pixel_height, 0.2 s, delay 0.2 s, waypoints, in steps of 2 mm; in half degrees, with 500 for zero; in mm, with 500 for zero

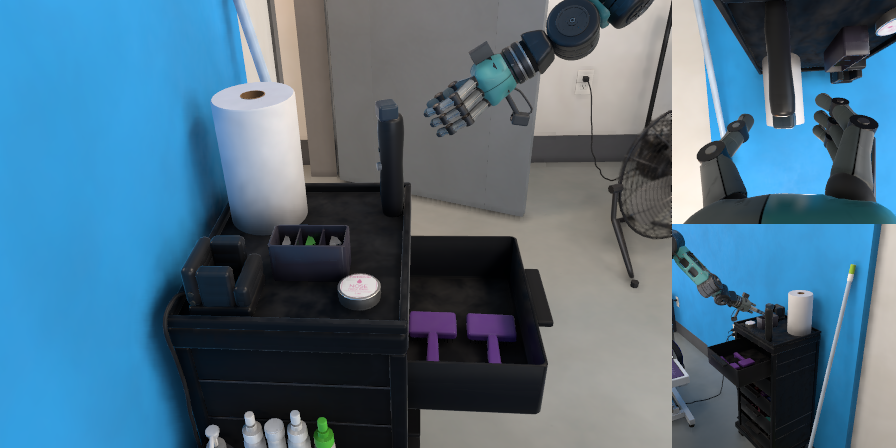R 136 348 896, -86 51 4, -6 -2 -100, 64, tips 0 -40 122, 19 38 123, 0 38 123, -19 38 123. Camera 1380, -4 52 85, 100 7 0

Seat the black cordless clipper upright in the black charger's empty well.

R434111514502497505501t500500500i500500500m500500500r500500500
